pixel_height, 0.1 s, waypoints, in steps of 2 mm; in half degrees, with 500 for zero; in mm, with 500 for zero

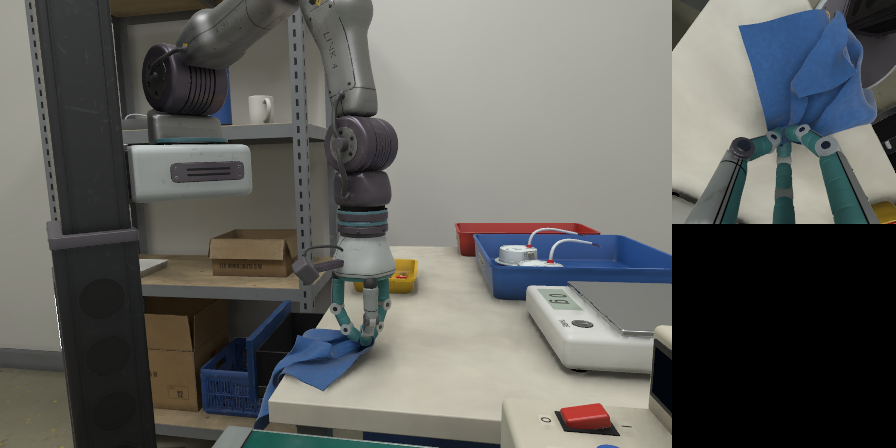R 28 213 518, -1 100 1, -18 -1 98, 0, tips 0 -3 122, 6 4 123, -5 3 122. Camera 987, 0 14 99, 100 3 0

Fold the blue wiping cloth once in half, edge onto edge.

R400331387500529500545t500527477i466481464m533481463
